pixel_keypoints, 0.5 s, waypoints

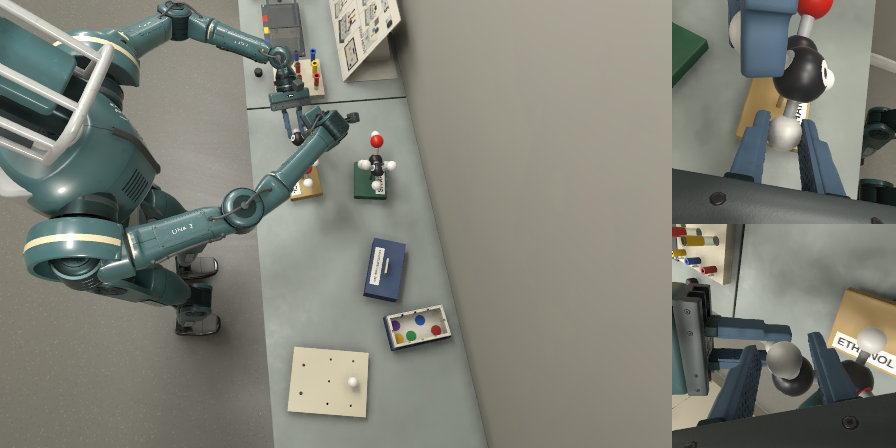R -70 -255 1285, -30 -13 94, 52 81 28, 40. L -115 -261 1339, 16 93 32, -96 22 -16, 24. Base. Camera 1292, 6 -37 -93

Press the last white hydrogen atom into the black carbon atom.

R490369458471359462485386462 L451300501456365503463363500 B500500500
